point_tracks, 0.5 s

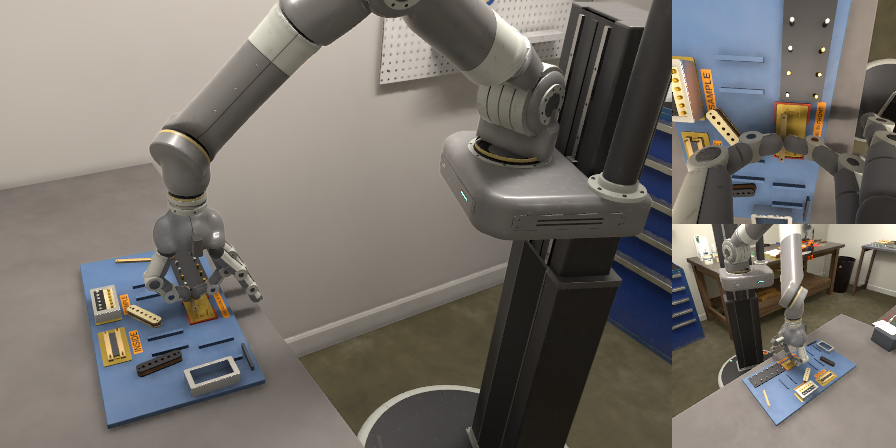R -250 125 1053, -8 87 49, 91 -14 40, 0, tips 0 -14 158, 30 106 171, 0 10 161, -30 105 171. Base. Camera 1566, 4 -86 -51
0: (188.3, 236.0, 0.995)
1: (185.0, 296.5, 1.049)
2: (196.7, 294.3, 1.057)
3: (0.000, -0.014, 0.158)
4: (0.030, 0.106, 0.171)
5: (0.000, 0.010, 0.161)
6: (-0.030, 0.105, 0.171)
base: (0.000, 0.000, 0.000)

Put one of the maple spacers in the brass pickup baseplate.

0: (189.6, 240.4, 0.999)
1: (186.1, 300.5, 1.054)
2: (197.8, 298.2, 1.062)
3: (0.000, -0.011, 0.157)
5: (0.000, 0.005, 0.158)
